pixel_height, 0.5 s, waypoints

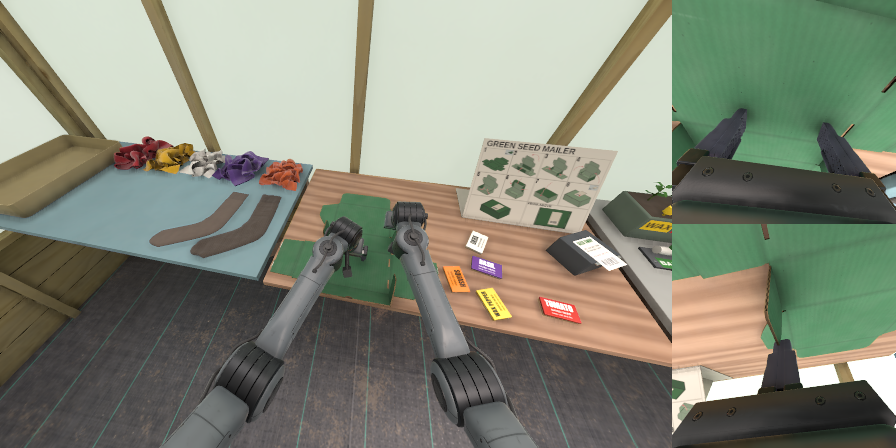R 208 590 535, 11 82 57, -98 0 20, 0. L 41 653 463, 7 94 35, -98 0 20, 94. Base. Camera 672, 0 74 68, 100 0 0

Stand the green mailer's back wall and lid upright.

R396230095494500501501 L346257003499501500501
